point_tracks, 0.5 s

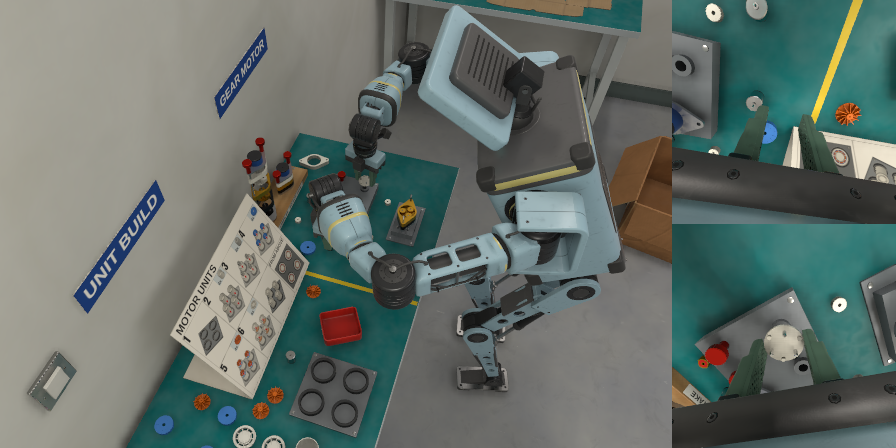R 90 -137 1765, 5 61 79, 82 43 -37, 40. L -15 43 1598, 4 61 79, -33 76 -57, 34. Base. Camera 1395, -4 -61 -79
0: (364.2, 149.9, 1.670)
1: (356.2, 174.0, 1.776)
2: (372.8, 181.8, 1.754)
10: (327.1, 211.5, 1.503)
11: (326.2, 246.3, 1.583)
12: (332.8, 231.2, 1.613)
base: (0.000, 0.000, 0.000)

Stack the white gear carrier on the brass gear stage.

0: (390.5, 150.0, 1.570)
1: (381.0, 175.8, 1.676)
2: (397.7, 183.5, 1.655)
10: (327.2, 211.5, 1.503)
11: (326.2, 246.3, 1.582)
12: (332.8, 231.2, 1.613)
